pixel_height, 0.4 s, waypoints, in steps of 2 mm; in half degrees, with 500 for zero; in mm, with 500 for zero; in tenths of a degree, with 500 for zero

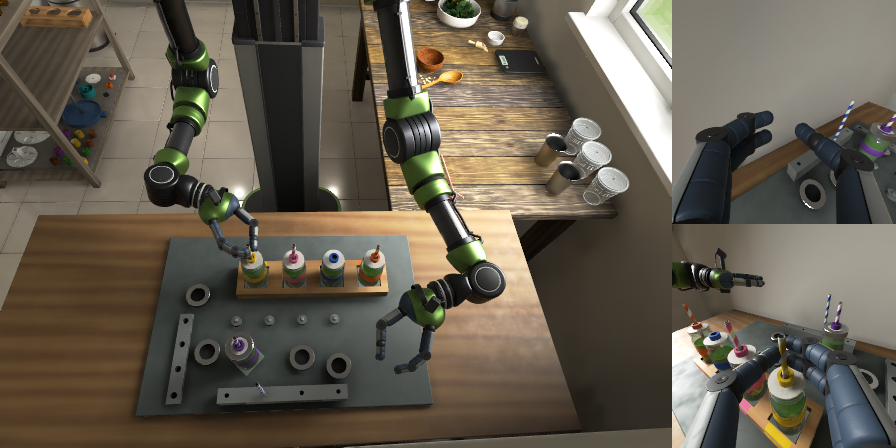R -148 760 379, 61 21 -76, -78 -2 -63, 3, tips 0 -11 146, 12 9 147, -12 9 147. L 149 737 144, -56 18 -81, -82 -1 57, 24, tips 0 21 145, 12 -20 147, -12 -20 146. Base. Camera 1808, 5 86 51, 100 -6 0

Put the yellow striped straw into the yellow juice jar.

R246249521500500500501t500499500i500501500m500501500 L391358535500500500501t500500500i500500500m500500500 B500500500
